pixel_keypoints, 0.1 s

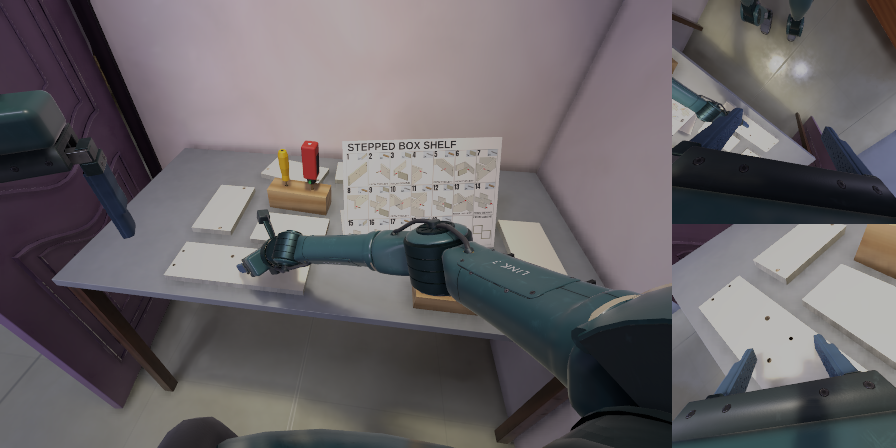R -200 85 788, -53 17 83, 69 -49 54, 80. L -262 14 288, 0 74 67, -93 25 -28, 110. Base. Head -22 42. Camera 646, 0 -74 -67

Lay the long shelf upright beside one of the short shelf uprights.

R437548514404570513436538512 L123330500
